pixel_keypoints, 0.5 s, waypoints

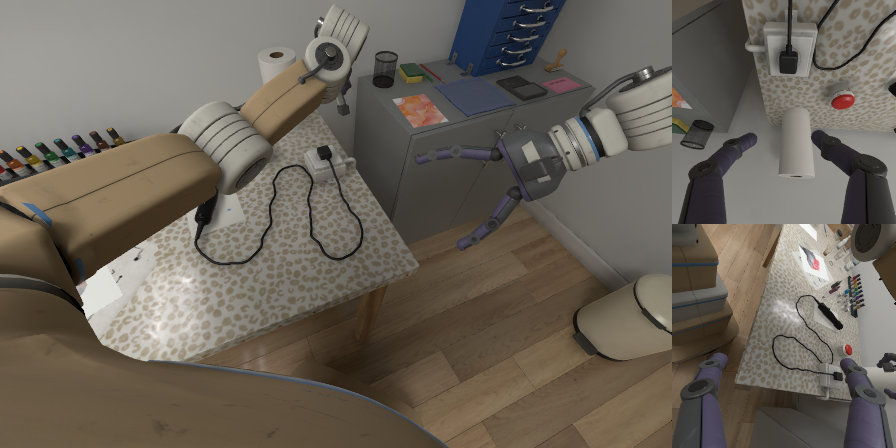R 170 -37 435, -71 35 61, -44 -90 1, 126, tips 0 -74 146, 0 74 147. L -34 -302 679, -19 -1 98, -91 38 -17, 62, tips 0 40 146, 0 -39 147. Camera 595, 0 -59 -81

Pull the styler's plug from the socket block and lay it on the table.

R669457637t500499500i500500500 L494321590472357576500342574t500500500i500500500
